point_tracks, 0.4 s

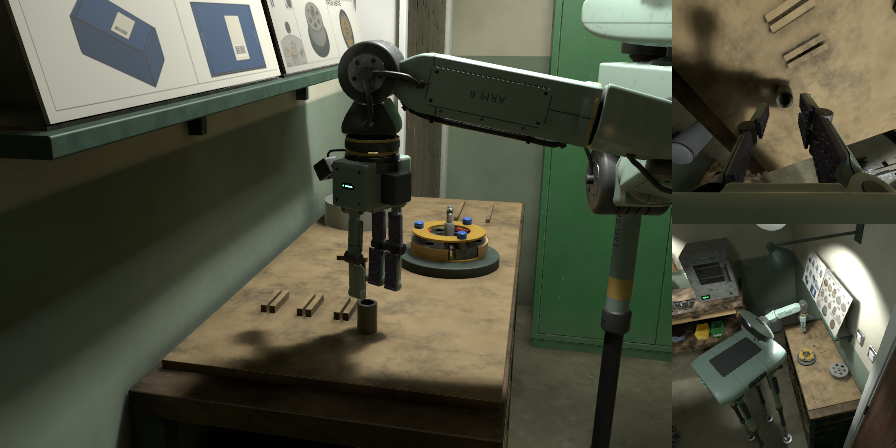R 43 65 882, 1 96 26, 68 -20 70, 38. Camera 1244, -1 -96 -27
0: (371.0, 179.8, 0.850)
1: (354.4, 283.0, 0.861)
2: (385.5, 271.0, 0.902)

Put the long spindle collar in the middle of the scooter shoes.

0: (371.5, 198.2, 0.856)
1: (355.0, 300.5, 0.868)
2: (385.9, 287.8, 0.909)
